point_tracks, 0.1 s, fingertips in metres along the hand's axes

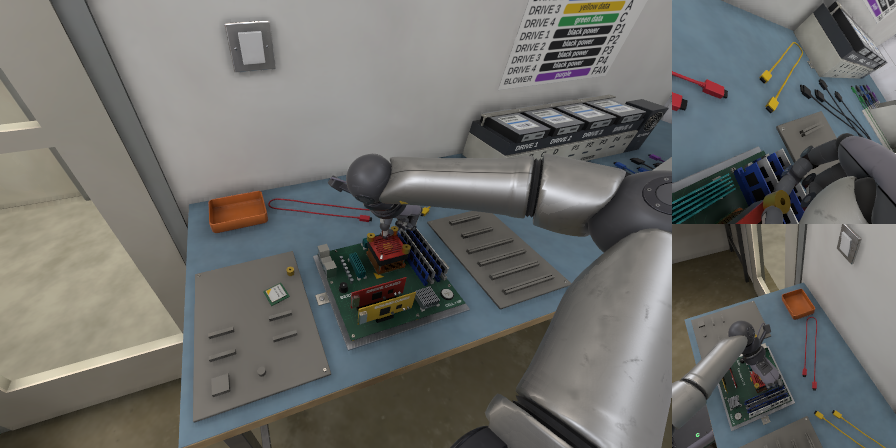R 119 19 602, 0 74 67, 79 -41 46, 4, tips 15 26 90, 17 49 92, 6 38 53, -8 36 47. Base. Head -30 42. Camera 477, 0 -74 -67
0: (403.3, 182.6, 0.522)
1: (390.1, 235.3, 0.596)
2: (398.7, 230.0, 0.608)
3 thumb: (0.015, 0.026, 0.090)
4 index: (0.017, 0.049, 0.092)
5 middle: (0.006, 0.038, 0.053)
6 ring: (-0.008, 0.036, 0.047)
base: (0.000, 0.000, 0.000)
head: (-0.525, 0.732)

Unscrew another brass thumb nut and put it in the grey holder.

0: (402.5, 182.2, 0.524)
1: (392.5, 235.5, 0.597)
2: (394.2, 229.1, 0.611)
3 thumb: (0.017, 0.035, 0.086)
4 index: (0.018, 0.040, 0.087)
6 ring: (-0.008, 0.035, 0.048)
head: (-0.527, 0.732)
